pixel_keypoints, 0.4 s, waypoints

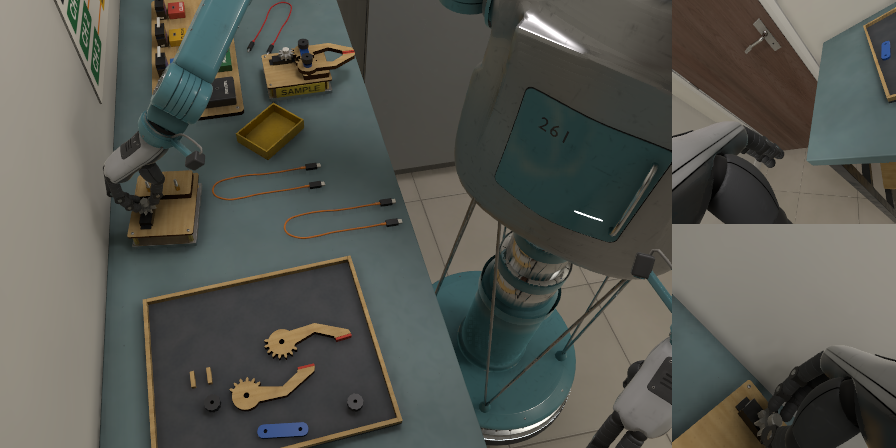R -320 -39 942, -2 59 81, -97 19 -16, 14, tips 15 31 124, 24 59 125, 6 60 124. L 318 230 654, 0 58 81, 62 -64 46, 96, tips 15 12 123, 21 -106 124, 4 -106 125. Base. Camera 814, 0 -58 -81

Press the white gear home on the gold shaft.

R283376483318450485294456485t501502500i501503501m501504503 L819741499791738499751855499 B500500500
